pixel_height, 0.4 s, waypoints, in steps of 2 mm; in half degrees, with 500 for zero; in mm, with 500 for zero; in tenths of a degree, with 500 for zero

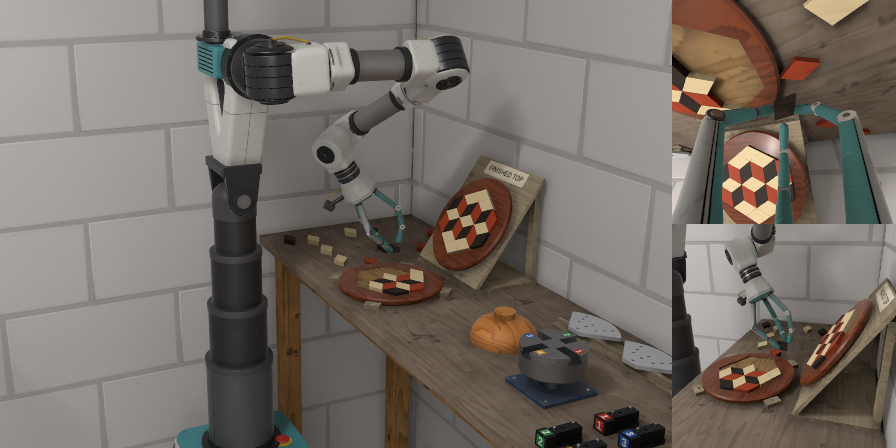R 138 732 2143, 51 86 8, 30 -26 92, 30, tips 0 -23 199, 20 12 199, -15 9 198. Base. Camera 1596, 0 30 95, 100 0 0

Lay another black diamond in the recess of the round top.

R393253432499469501485t500503499i496495499m500500500 B500500500
